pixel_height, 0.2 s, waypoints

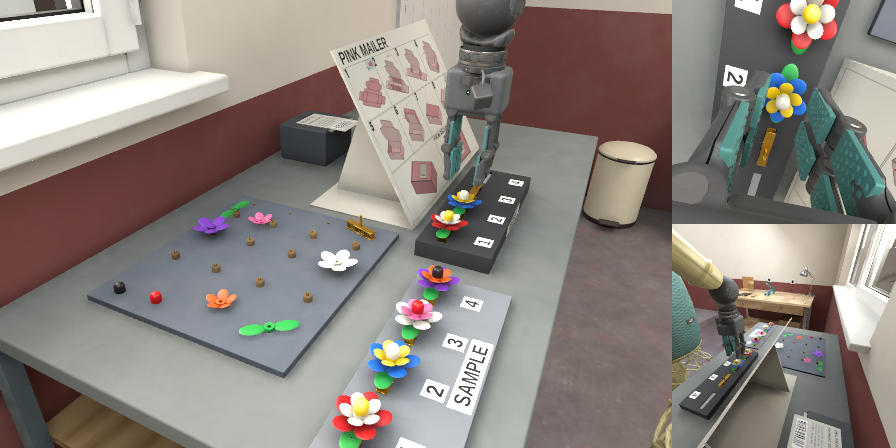R 202 296 733, 0 100 0, -88 0 47, 33. Base. Camera 404, 0 48 88, 100 -1 0

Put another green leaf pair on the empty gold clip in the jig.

R455178108499500500500 B500500500
